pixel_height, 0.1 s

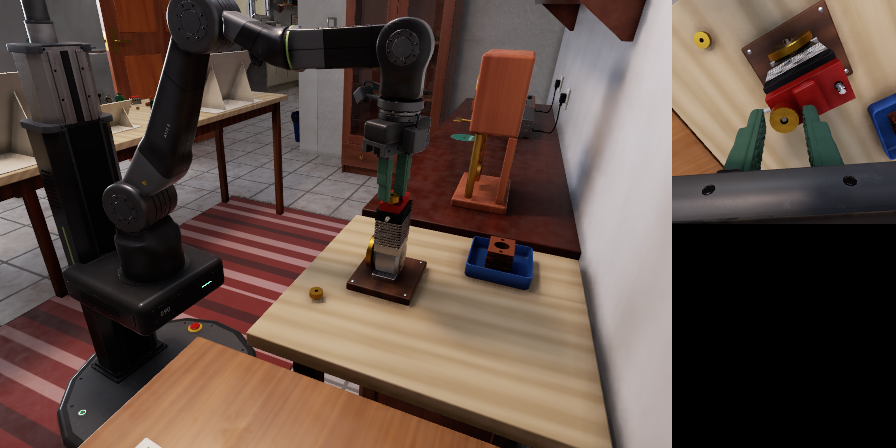R 101 256 643, 0 100 0, 74 0 67, 31. Base. Camera 448, 1 45 89, 100 -2 0

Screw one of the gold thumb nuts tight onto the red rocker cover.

R391190192500500500469
